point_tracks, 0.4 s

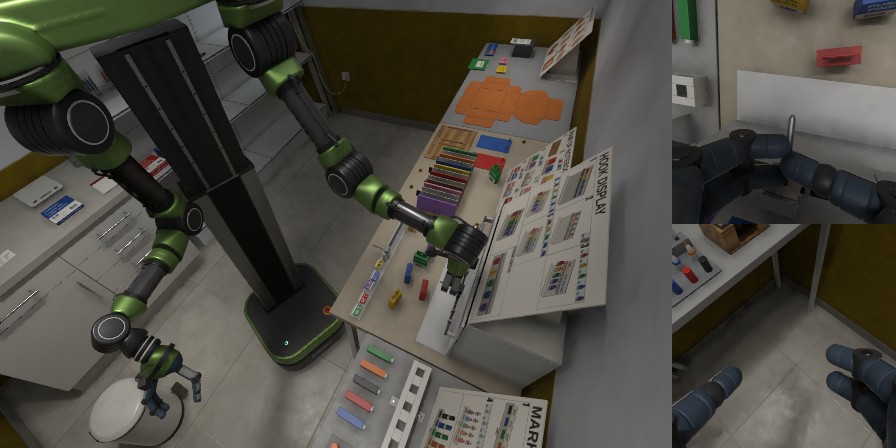R -384 438 743, 28 94 19, -94 31 -11, 64, tips 0 -41 145, 12 40 146, -12 40 146. L 330 183 875, 0 78 62, 50 -54 68, 0, tips 0 6 127, 12 -5 130, -12 -5 130. Base. Camera 996, -12 -63 -77
0: (159.3, 359.8, 0.720)
1: (195.7, 395.2, 0.748)
2: (161.3, 408.1, 0.738)
3: (0.000, -0.041, 0.145)
4: (0.012, 0.040, 0.146)
5: (-0.012, 0.040, 0.146)
10: (459.8, 256.8, 0.800)
11: (449.9, 284.0, 0.882)
12: (448.2, 288.7, 0.868)
13: (0.000, 0.006, 0.127)
14: (0.012, -0.005, 0.130)
15: (-0.012, -0.005, 0.130)
base: (0.000, 0.000, 0.000)

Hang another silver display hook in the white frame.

0: (159.6, 360.0, 0.720)
1: (196.0, 395.4, 0.748)
2: (161.5, 408.4, 0.738)
10: (459.0, 259.9, 0.811)
11: (449.5, 286.6, 0.893)
12: (447.7, 291.3, 0.879)
13: (0.000, -0.007, 0.116)
14: (0.012, 0.007, 0.122)
15: (-0.012, 0.007, 0.122)
